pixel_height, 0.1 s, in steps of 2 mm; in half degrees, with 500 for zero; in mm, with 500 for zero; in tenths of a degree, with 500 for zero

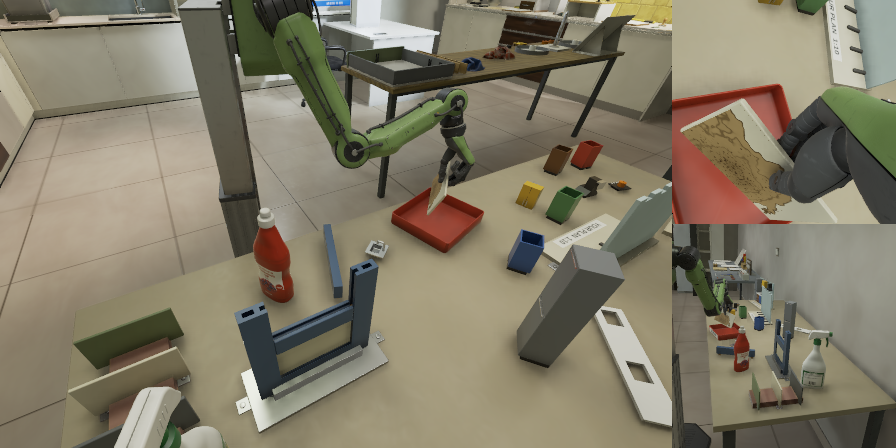R 328 487 815, -36 92 -12, 93 34 -16, 2, tips 15 38 124, 24 56 126, 6 54 125, -10 43 56. Base. Camera 1517, 1 63 78, 100 -1 0

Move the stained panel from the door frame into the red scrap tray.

R443183507501510515498t500511496i499497499m500493497r500500500 B500500500
